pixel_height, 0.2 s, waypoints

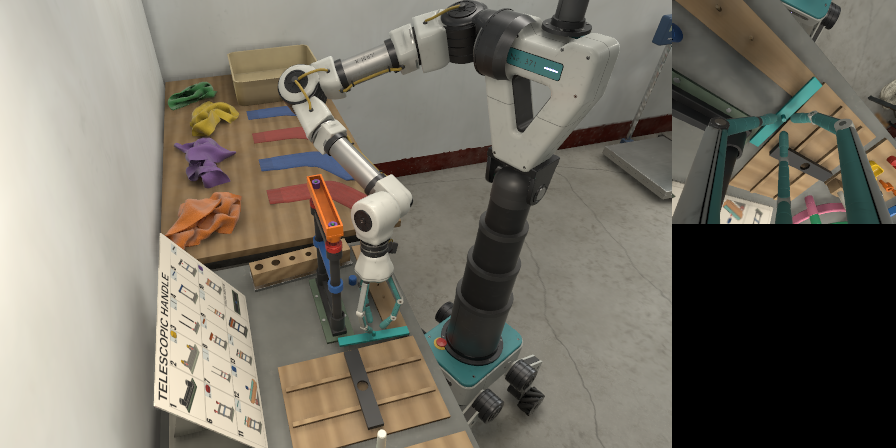R 76 898 685, 2 98 -20, 42 -19 -88, 24, tips 0 -19 199, 16 9 200, -16 9 200. Base. Camera 951, -1 65 76, 100 2 0

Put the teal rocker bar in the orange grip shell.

R373330031501500500501t500501500i499500500m500500500 B500501500
